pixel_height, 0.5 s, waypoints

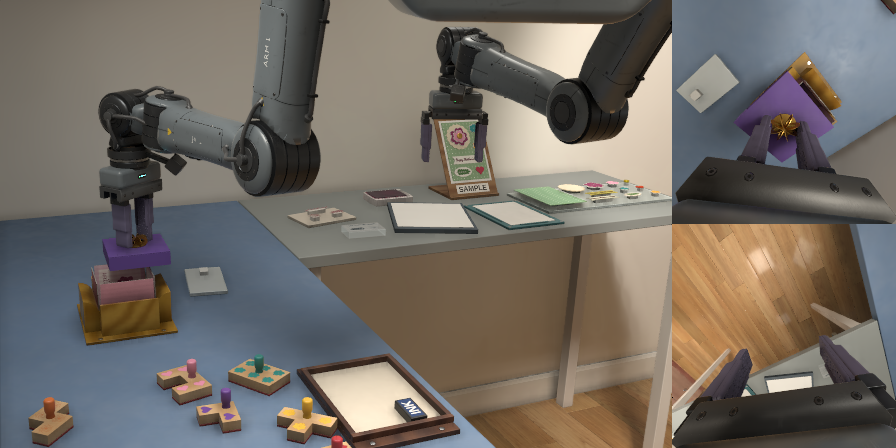R 233 324 1535, 0 100 0, -100 0 -7, 94. L -331 419 1281, 0 100 0, -52 0 -86, 37. Base. Camera 561, 1 29 96, 100 -2 0

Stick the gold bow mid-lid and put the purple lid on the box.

R451154236 L119243135500500500497 B500500500
